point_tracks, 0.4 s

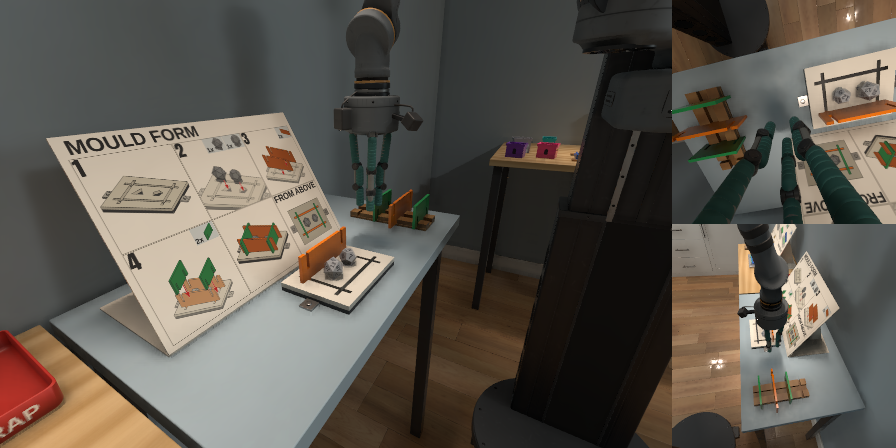R 68 -47 654, 2 92 39, -3 39 -92, 27. Camera 307, -3 -92 -39
0: (369.8, 139.4, 0.608)
1: (367.8, 196.0, 0.676)
2: (369.3, 203.5, 0.632)

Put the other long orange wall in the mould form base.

0: (393.8, 133.3, 0.677)
1: (390.2, 185.2, 0.746)
2: (392.9, 191.3, 0.702)
